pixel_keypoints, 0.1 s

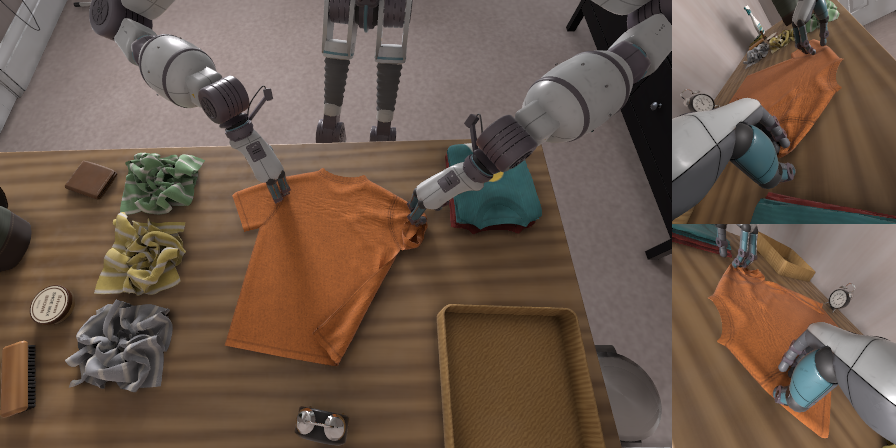R -157 -102 977, 6 41 91, 49 78 -38, 26, tips 22 35 153, 30 83 154, 6 81 154. L 228 -35 913, 7 40 91, 90 -41 12, 30, tips 21 -33 153, 30 -83 154, 6 -84 155. Base. Camera 1641, -6 -41 -91

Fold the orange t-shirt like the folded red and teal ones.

R429402501435430502445453499t500501500i500500500m500501500 L601438491602468492581482491t500500500i500500500m500500500 B500500500
